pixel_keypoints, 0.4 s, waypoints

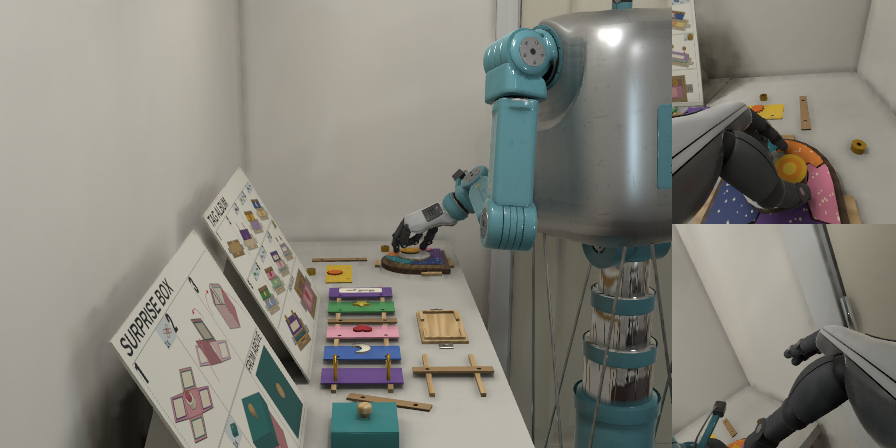R 398 -155 1986, -89 42 -19, -38 -44 81, 96, tips 15 -12 123, 21 106 124, 4 106 125. L 166 50 1960, -22 67 70, 92 -9 37, 33, tips 15 -14 124, 15 -79 125, 6 -44 71. Base. Camera 552, -2 -97 -24

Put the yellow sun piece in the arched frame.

R717365500 L600435489593491489575493490t500498500i500500500m500500502 B500500500
